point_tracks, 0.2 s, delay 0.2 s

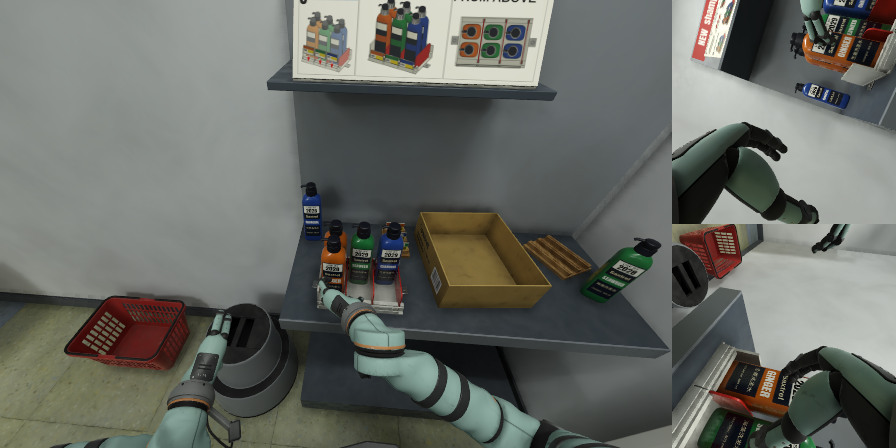R 17 154 587, 24 -6 97, -89 -40 20, 70, tips 13 -2 104, 17 80 105, 4 80 106. L -235 226 524, -30 3 95, -23 97 -10, 65, tips 12 0 104, 18 -78 105, 3 -78 105. Base. Head -11 38. Camera 1438, 1 -75 -67
0: (328.5, 311.5, 0.471)
1: (360.5, 299.8, 0.579)
2: (324.9, 281.9, 0.596)
3: (0.013, -0.002, 0.104)
4: (0.017, 0.080, 0.105)
5: (0.004, 0.080, 0.106)
10: (209.2, 364.1, 0.409)
11: (213.1, 356.2, 0.520)
12: (224.7, 313.8, 0.528)
13: (0.012, 0.000, 0.104)
14: (0.018, -0.078, 0.105)
15: (0.003, -0.078, 0.105)
base: (0.000, 0.000, 0.000)
head: (-0.196, 0.660)

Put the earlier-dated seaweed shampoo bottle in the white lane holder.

0: (387.2, 312.8, 0.470)
1: (403.6, 310.1, 0.580)
2: (376.8, 277.5, 0.593)
3: (0.013, -0.003, 0.104)
4: (0.017, 0.081, 0.105)
5: (0.004, 0.082, 0.106)
10: (210.2, 363.9, 0.410)
11: (213.8, 356.1, 0.520)
12: (225.5, 313.6, 0.528)
14: (0.017, -0.078, 0.105)
